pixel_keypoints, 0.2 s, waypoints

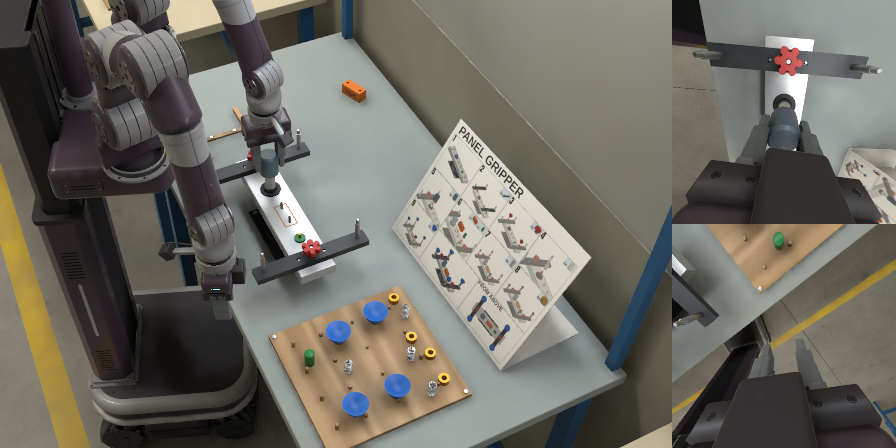R -205 147 1590, 0 67 75, 0 75 -67, 33. L -144 -134 1858, -1 67 75, 94 -24 23, 40. Base. Camera 1448, 0 -67 -74

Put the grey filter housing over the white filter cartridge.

R381556500389601500387635500 L429343501444402500421410501 B500500500
